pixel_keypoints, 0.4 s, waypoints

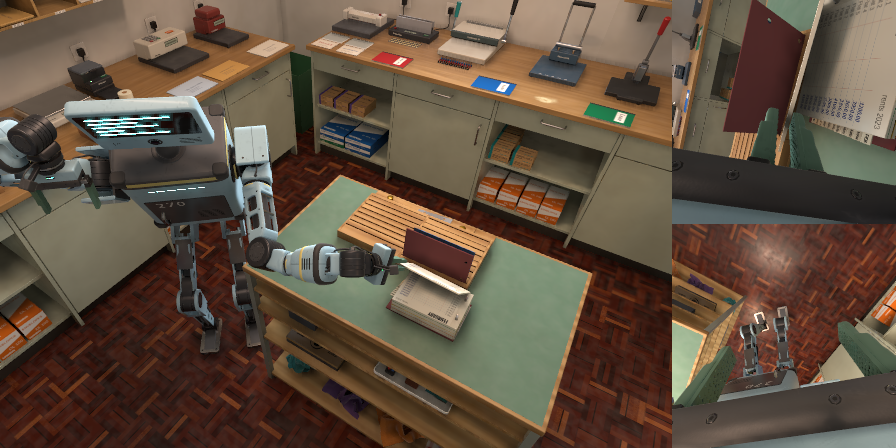R -670 -46 1113, 0 72 69, -99 11 -11, 110. L 197 122 1326, 73 7 68, -28 94 21, 14. Base. Camera 1166, 0 -72 -69

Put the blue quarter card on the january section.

R216414500 L558485522576519513579509523
